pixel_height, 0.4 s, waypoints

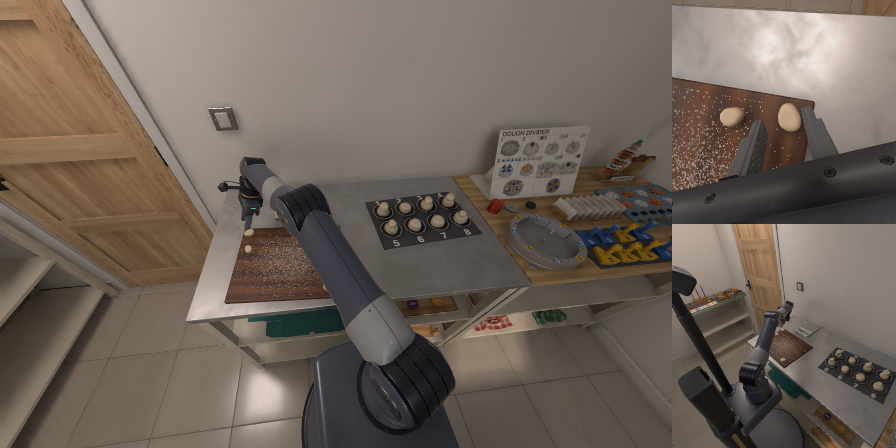R -338 622 567, -34 92 -19, -48 0 88, 39. Base. Head -10 48. Camera 707, 0 74 67, 100 0 0

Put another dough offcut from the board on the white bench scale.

R248230035500500500494 B500500500
